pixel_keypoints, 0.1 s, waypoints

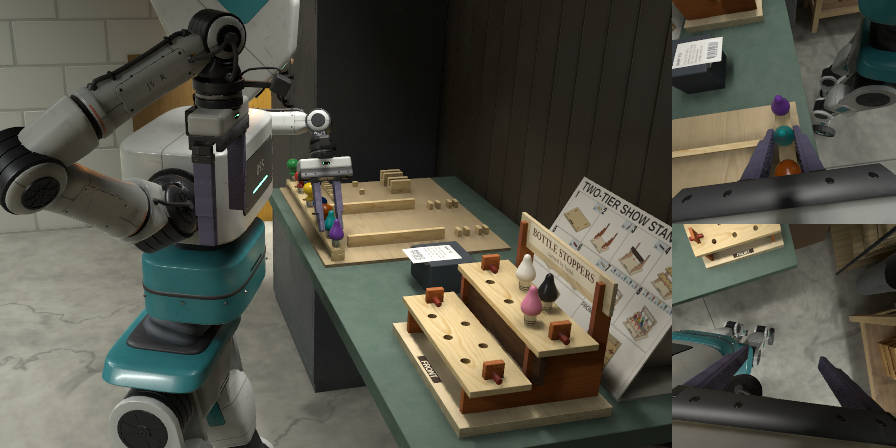R -161 -9 1124, -2 93 37, -17 36 -92, 128. L -13 5 1908, 11 99 -12, -97 8 -24, 34. Base. Camera 786, 2 -93 -37

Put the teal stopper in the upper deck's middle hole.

R386369500 L493402487489476488506473486 B500500500
